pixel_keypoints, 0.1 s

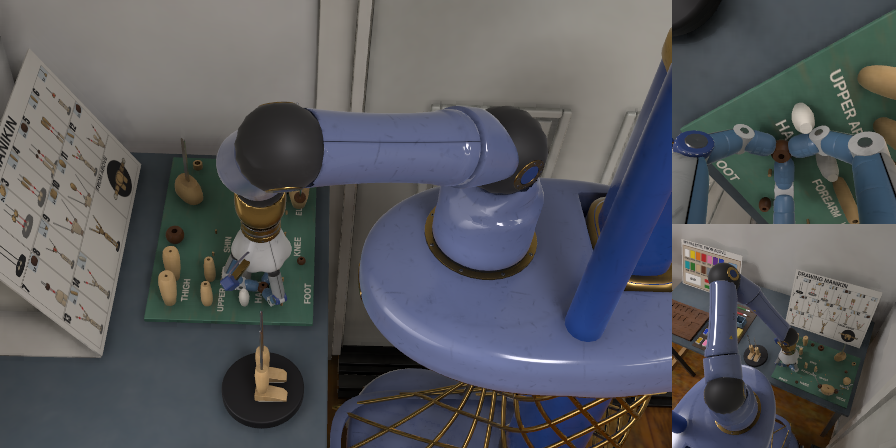R -120 106 1422, -5 66 75, -53 -65 55, 13, tips 0 -17 132, 11 7 132, -12 7 132. Base. Camera 1160, 5 -66 -75

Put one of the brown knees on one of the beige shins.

R425501479429582483423569478t500504498i494497496m506497496
